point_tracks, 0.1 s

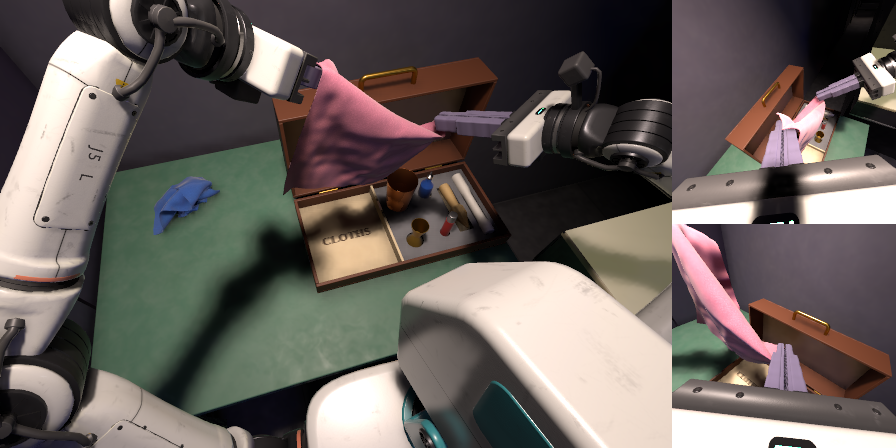R 184 -173 574, -63 -28 73, 70 -61 37, 2. L -18 -194 458, 49 -17 85, 77 54 -34, 2. Base. Camera 1584, -1 -53 -85
0: (516.1, 125.3, 0.487)
1: (440.1, 123.9, 0.570)
2: (447.8, 117.3, 0.578)
10: (261.9, 56.7, 0.356)
11: (328.2, 81.9, 0.454)
12: (315.9, 75.6, 0.462)
base: (0.000, 0.000, 0.000)

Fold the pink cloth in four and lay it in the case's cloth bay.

0: (516.1, 125.3, 0.487)
1: (439.9, 124.1, 0.570)
2: (448.0, 117.1, 0.579)
10: (261.9, 56.7, 0.356)
11: (327.7, 81.7, 0.455)
12: (316.3, 75.8, 0.461)
